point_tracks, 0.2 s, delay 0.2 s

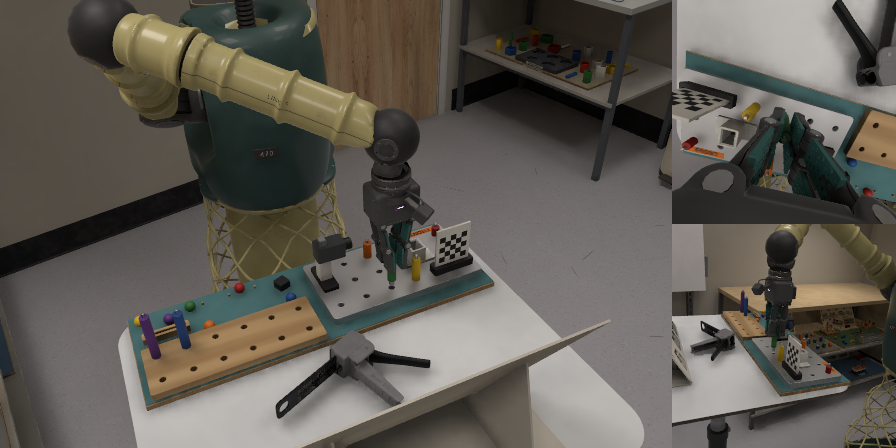R 96 54 1077, 6 80 59, -92 27 -29, 11. Camera 785, -6 -81 -59
0: (390.3, 196.7, 1.006)
1: (398.5, 251.6, 1.081)
2: (382.6, 256.7, 1.073)

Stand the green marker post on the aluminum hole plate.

0: (390.0, 199.8, 1.013)
1: (395.6, 255.4, 1.086)
2: (385.4, 258.7, 1.080)
